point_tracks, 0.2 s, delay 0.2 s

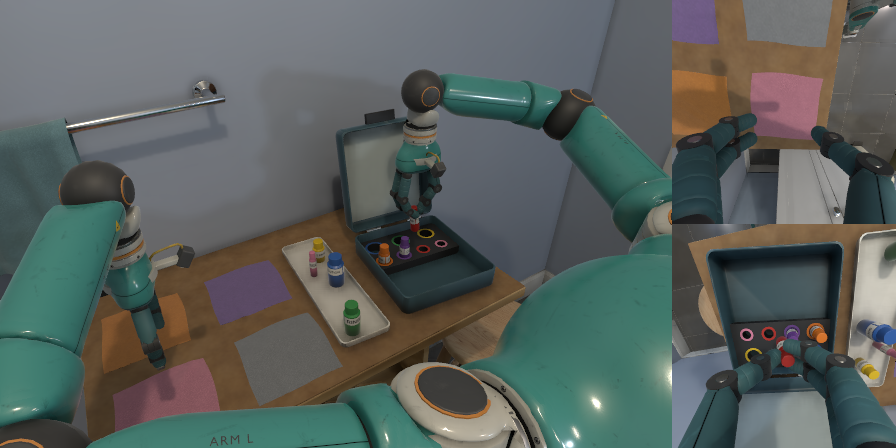R 160 -31 874, 5 84 54, -92 24 -30, 2, tips 0 -10 145, 12 7 146, -12 10 147. L -257 163 611, 5 85 53, 47 45 -76, 59, tips 0 39 145, 12 -38 147, -12 -38 146. Camera 593, -5 -84 -54
0: (417.7, 152.0, 0.810)
1: (419.3, 206.1, 0.878)
2: (409.8, 208.7, 0.871)
3: (0.000, -0.010, 0.145)
4: (0.012, 0.007, 0.146)
5: (-0.012, 0.010, 0.147)
10: (127.2, 271.7, 0.548)
11: (157.2, 358.1, 0.581)
12: (148.6, 321.3, 0.642)
13: (0.000, 0.039, 0.145)
14: (0.012, -0.038, 0.147)
15: (-0.012, -0.038, 0.146)

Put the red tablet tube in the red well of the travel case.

0: (430.6, 160.6, 0.839)
1: (430.8, 212.4, 0.907)
2: (422.5, 214.7, 0.901)
3: (0.000, 0.000, 0.140)
4: (0.012, -0.001, 0.142)
5: (-0.012, -0.003, 0.141)
10: (127.3, 271.7, 0.548)
11: (157.3, 358.2, 0.581)
12: (148.6, 321.2, 0.642)
